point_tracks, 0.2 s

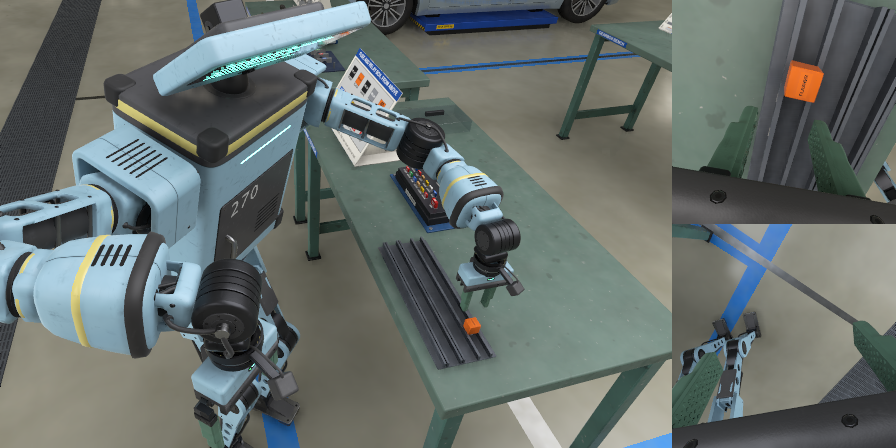R -126 245 670, -4 77 63, -47 55 -69, 110. L 329 187 1163, -4 77 64, -96 14 -23, 44. Base. Camera 952, 4 -77 -64
0: (234.9, 348.9, 0.594)
1: (269.8, 366.8, 0.715)
2: (212.2, 443.1, 0.625)
10: (486.1, 266.1, 1.086)
11: (461.7, 304.4, 1.155)
12: (485.9, 299.7, 1.170)
base: (0.000, 0.000, 0.000)

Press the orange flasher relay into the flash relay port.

0: (234.8, 349.0, 0.594)
1: (269.8, 366.8, 0.715)
2: (212.2, 443.2, 0.625)
10: (487.2, 277.7, 1.069)
11: (462.7, 316.0, 1.139)
12: (487.4, 311.1, 1.153)
